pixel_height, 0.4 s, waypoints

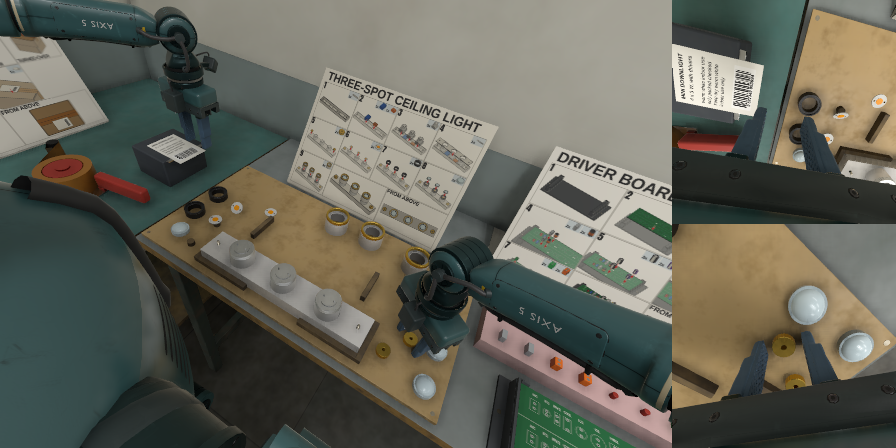R 198 497 244, 0 100 0, 38 0 -93, 39. L -258 380 619, 0 100 1, 86 0 -50, 39. Base. Camera 512, 9 70 71, 99 -13 0

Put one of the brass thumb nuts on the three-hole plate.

R410337016500500500461 L197137132 B500500500
